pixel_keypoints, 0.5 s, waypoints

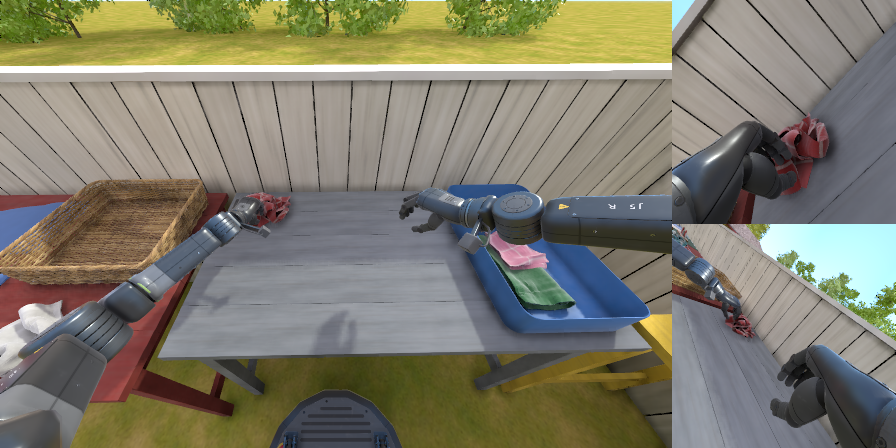R 190 -7 569, -27 40 87, -58 -79 18, 27, tips 15 26 124, 21 68 125, 4 67 125, -12 68 121, -28 70 110. L -278 -26 799, -7 28 96, -16 94 -29, 17, tips 15 -31 125, 21 -63 125, 4 -63 126, -12 -64 122, -28 -65 109. Base. Head 0 43. Camera 1383, 0 -70 -71

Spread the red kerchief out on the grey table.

R605459500578503501568486499t500500500i500501500m500500500r500499500l500500500 L412478482424496495425475486t500501500i500500500m500500500r500500500l500500500 B500500500
